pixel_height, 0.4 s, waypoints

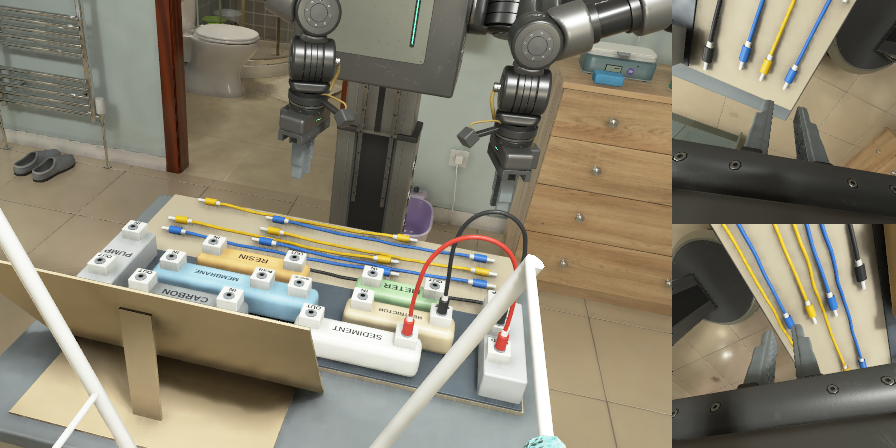R -22 509 1001, -3 100 1, -44 -1 -90, 19. L 333 507 921, 4 100 -1, 0 1 100, 24. Base. Camera 648, 5 53 85, 100 -9 0

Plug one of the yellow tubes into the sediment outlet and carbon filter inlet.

R281181111513486531500 L490219113498515466500
